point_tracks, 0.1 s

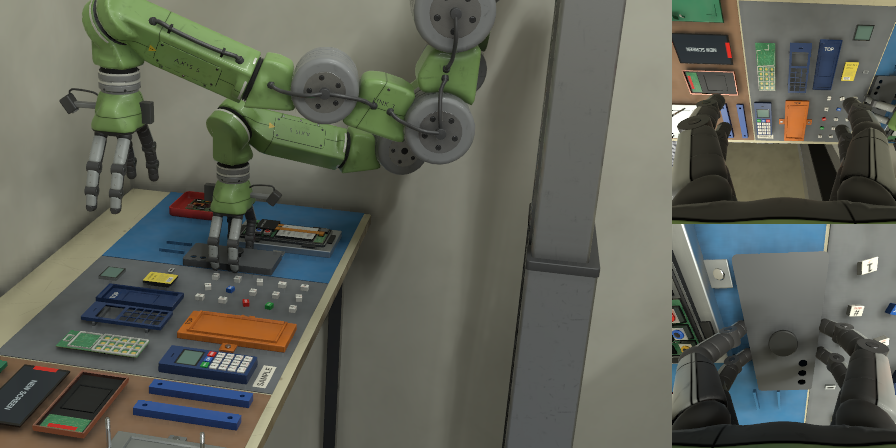R -192 57 1855, -4 93 36, -20 35 -92, 76, tips 18 -47 147, 18 45 146, -18 45 146, -18 -46 146. L -317 -55 1491, -4 93 36, 20 -35 92, 126, tips 18 74 147, 18 -74 147, -18 -74 147, -18 74 147. Base. Camera 1616, 4 -93 -37
0: (232.1, 193.0, 1.812)
1: (239.3, 244.3, 1.899)
2: (224.1, 263.7, 1.811)
3: (0.018, -0.047, 0.147)
4: (0.018, 0.045, 0.146)
5: (-0.018, 0.045, 0.146)
6: (-0.018, -0.046, 0.146)
10: (119.7, 108.1, 1.447)
11: (141.2, 171.3, 1.558)
12: (102.9, 202.3, 1.424)
13: (0.018, 0.074, 0.147)
14: (0.018, -0.074, 0.147)
15: (-0.018, -0.074, 0.147)
16: (-0.018, 0.074, 0.147)
base: (0.000, 0.000, 0.000)

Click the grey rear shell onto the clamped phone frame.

0: (232.0, 191.1, 1.810)
1: (235.8, 246.9, 1.877)
2: (227.7, 257.1, 1.830)
3: (0.019, -0.029, 0.145)
4: (0.018, 0.017, 0.142)
5: (-0.018, 0.017, 0.142)
6: (-0.018, -0.016, 0.142)
